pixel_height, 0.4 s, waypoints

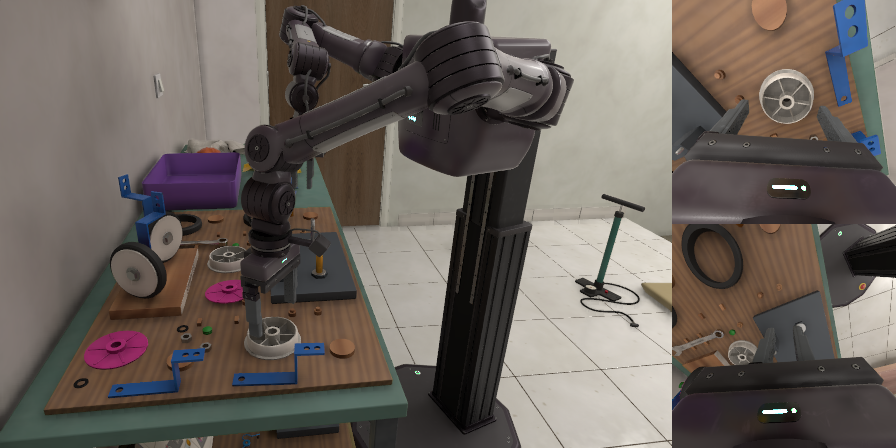R -76 359 1070, 0 100 -1, 99 0 -15, 26. L -97 458 665, 1 100 0, -43 0 -90, 100. Base. Camera 531, 1 40 92, 100 -2 0

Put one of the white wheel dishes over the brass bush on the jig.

R296168184501500500500 L269312071499501500500
